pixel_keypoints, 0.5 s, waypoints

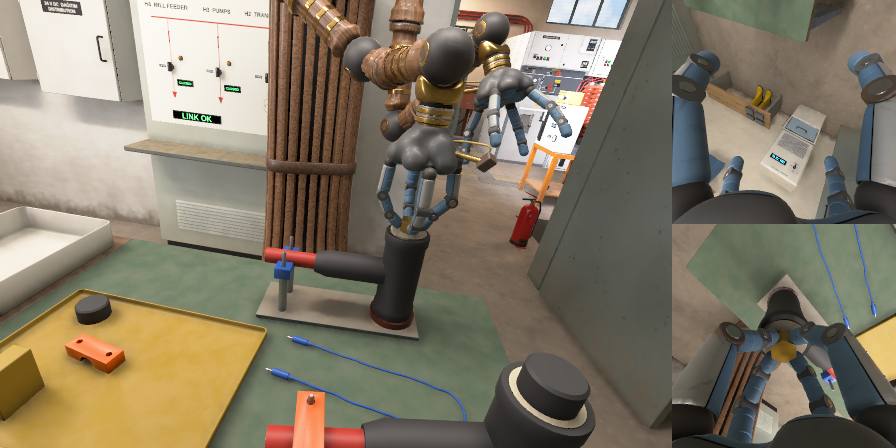R 143 -6 645, -10 90 43, -99 -11 0, 27, tips 0 -23 178, 24 -1 178, -1 23 179, -25 0 179. L 415 -186 802, 15 99 -5, -72 14 68, 195, tips 0 110 179, 110 0 179, 0 -110 179, -110 0 179. Camera 497, 10 -90 -43

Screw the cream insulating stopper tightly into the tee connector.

R587401500580498481567488518t500518490i474504484m500472483r529496483 L664309500r500500500
